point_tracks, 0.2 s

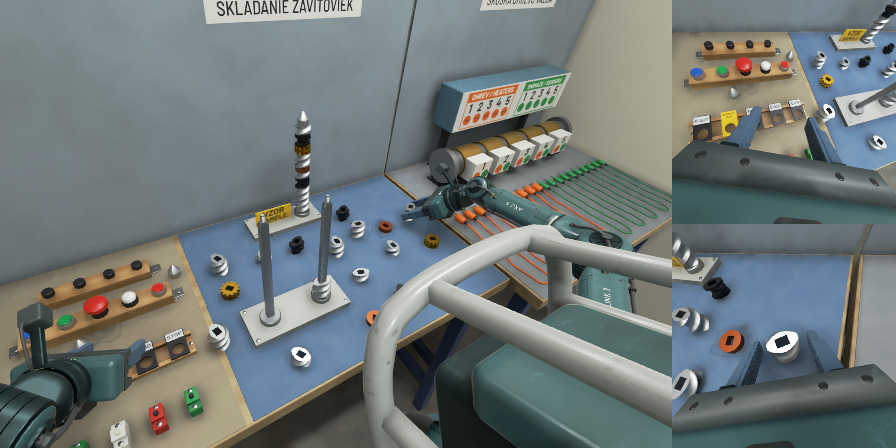R 216 -41 1034, -68 19 71, 54 -52 66, 62. L -329 186 530, -14 1 99, 99 -3 14, 62. Base. Camera 651, 7 -76 -64
0: (447.9, 198.9, 0.949)
1: (404.2, 216.0, 1.007)
2: (415.8, 202.0, 1.061)
10: (61.7, 384.5, 0.411)
11: (141.2, 347.0, 0.536)
12: (81.5, 351.2, 0.524)
base: (0.000, 0.000, 0.000)

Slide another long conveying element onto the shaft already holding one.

0: (446.6, 201.7, 0.956)
1: (403.3, 218.5, 1.013)
2: (414.8, 204.4, 1.068)
